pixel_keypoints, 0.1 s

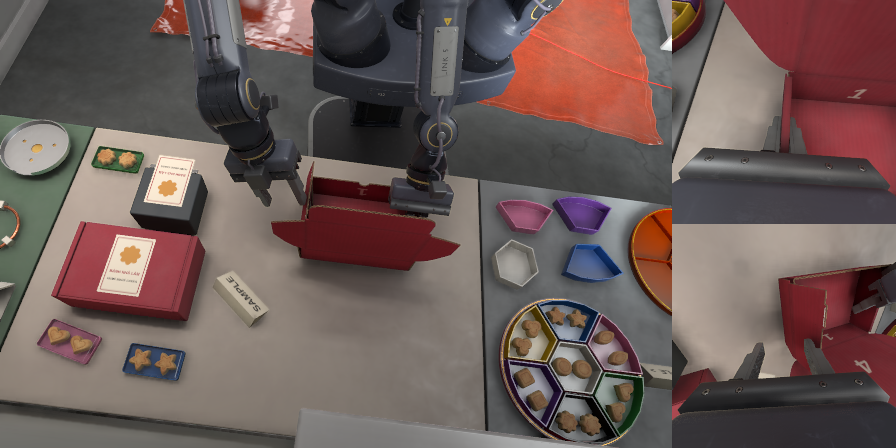R -94 -47 786, 25 57 78, 96 -2 -29, 57. L 146 34 867, -12 89 43, -99 -12 -2, 8. Base. Camera 811, 7 -42 -90

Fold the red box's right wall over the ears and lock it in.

R434396518437469513479464513 L584442507567525507577527507 B500500500
